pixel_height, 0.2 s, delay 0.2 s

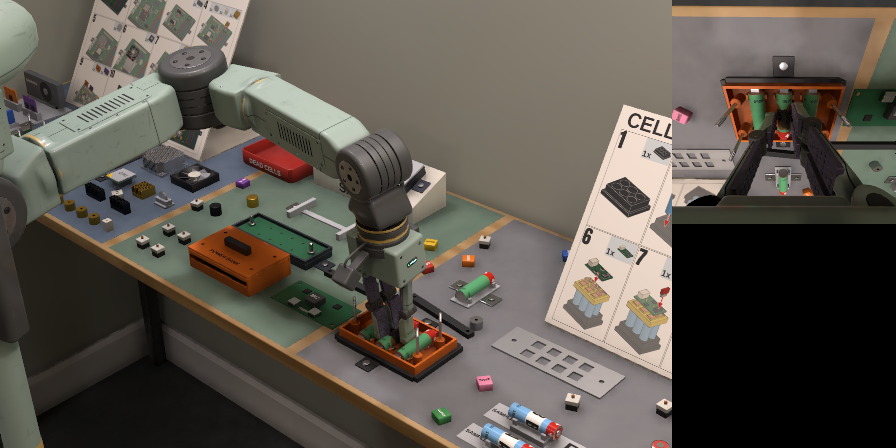R 40 824 1195, 10 99 10, -71 0 70, 19. Base. Camera 856, -2 49 87, 100 5 0

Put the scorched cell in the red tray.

R396326029500500500488
